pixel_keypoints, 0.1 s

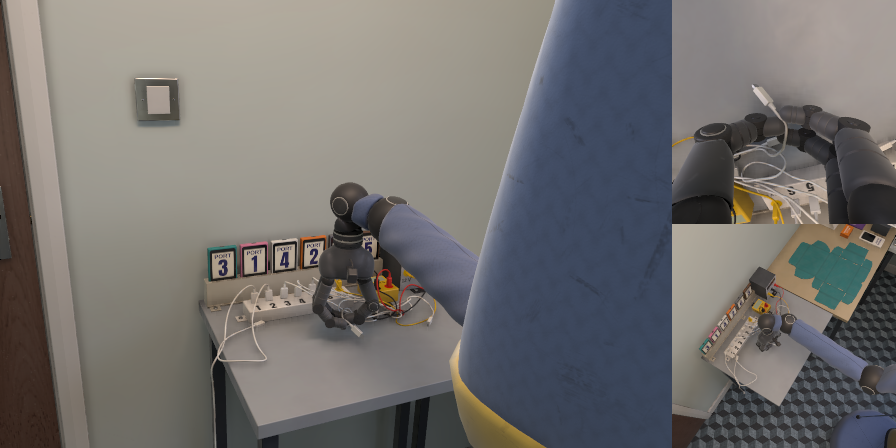R 15 208 1188, -5 95 31, -100 -2 -7, 0, tips 0 -8 158, 15 4 160, -15 2 160. Base. Camera 602, 4 -95 -31

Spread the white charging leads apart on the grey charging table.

R526571491528651491518652489t500504497i500495498m500497498 B500500500
